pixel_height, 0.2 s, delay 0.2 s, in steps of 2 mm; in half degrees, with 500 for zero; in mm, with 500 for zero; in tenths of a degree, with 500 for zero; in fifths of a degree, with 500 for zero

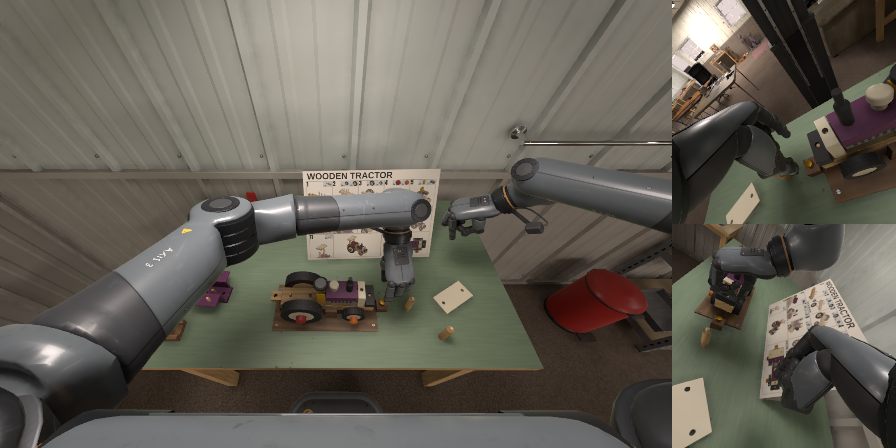R 323 514 395, 0 100 0, -94 0 34, 0, tips 24 44 81, 23 47 124, 6 44 75, -13 40 67. L 133 572 269, -1 100 -1, -15 0 99, 20, tips 16 -22 126, 26 -79 128, 6 -39 102, -13 -40 66. Base. Head 0 50. Camera 1527, 0 77 64, 100 0 0

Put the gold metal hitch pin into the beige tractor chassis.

R452233507t500499499i500499500m500500500r500499500 L386285478500500500550t501535496i503473496m500496473r500500500 B500500500 E500500
